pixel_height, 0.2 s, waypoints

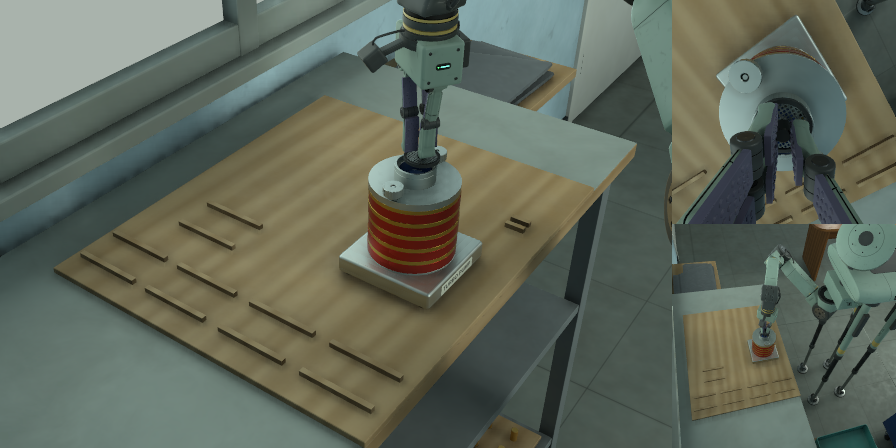R 106 573 966, 0 100 0, 32 0 -95, 9. Base. Camera 780, 0 59 81, 100 1 0

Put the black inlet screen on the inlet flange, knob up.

R418141207500500500492 B500500500
